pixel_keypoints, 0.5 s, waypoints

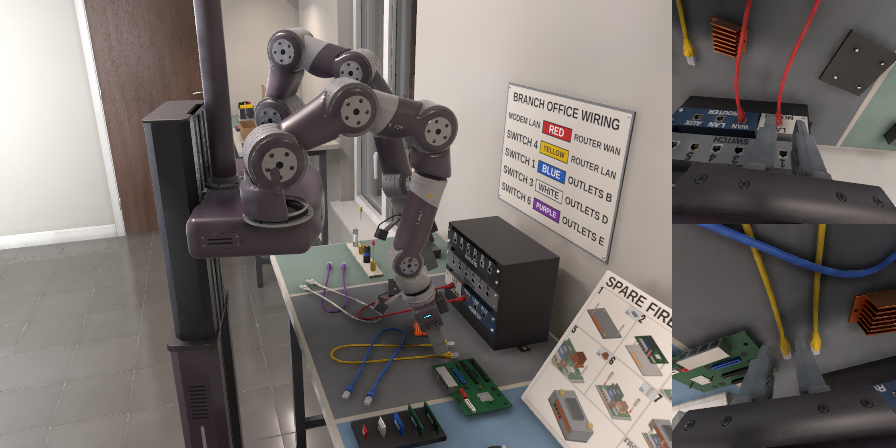R 226 262 1198, 38 85 36, -3 -37 93, 28. L 233 94 1359, 38 84 39, -13 -37 92, 22. Base. Camera 735, -2 -93 -38

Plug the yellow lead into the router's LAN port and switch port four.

R586619507605693506600674506 B500500500
